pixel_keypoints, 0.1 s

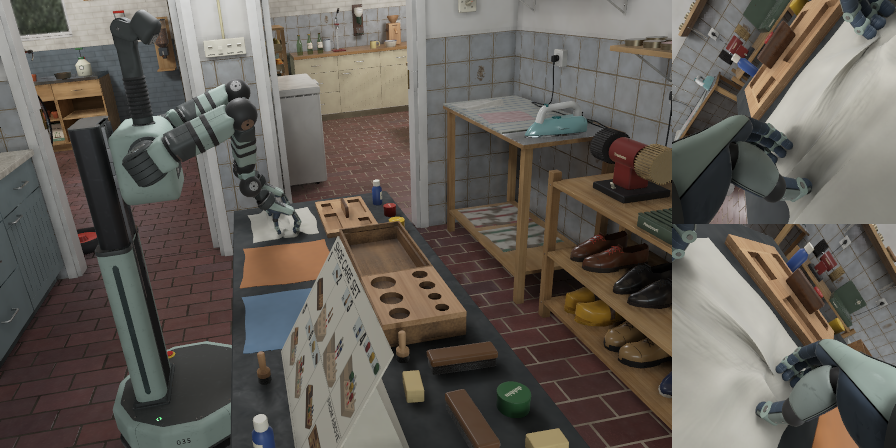R -163 19 1831, 10 91 40, 98 -17 13, 39, tips 12 11 105, 17 62 105, 3 62 105, -11 62 102. L -213 -44 1990, 11 91 39, -98 17 -12, 38, tips 12 -11 105, 18 -62 105, 3 -61 105, -11 -62 102. Base. Camera 728, -8 -92 -39

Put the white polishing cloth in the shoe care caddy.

R448458501446509501458506500t501501500i500495500m500495500r500495500 L438435501438483502449480501t501498500i500505500m500505500r500504500 B500500500
